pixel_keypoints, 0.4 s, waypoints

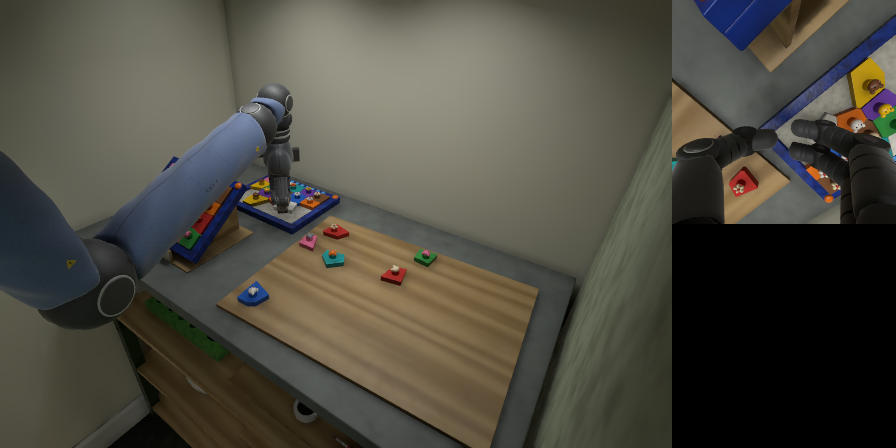R -138 -47 1001, -2 84 55, -17 -54 82, 14, tips 0 -19 159, 15 17 160, -15 17 160. Base. Camera 563, 2 -84 -54

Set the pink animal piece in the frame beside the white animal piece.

R466431436467506435470492444t500500500i500500500m500500500 B500500500
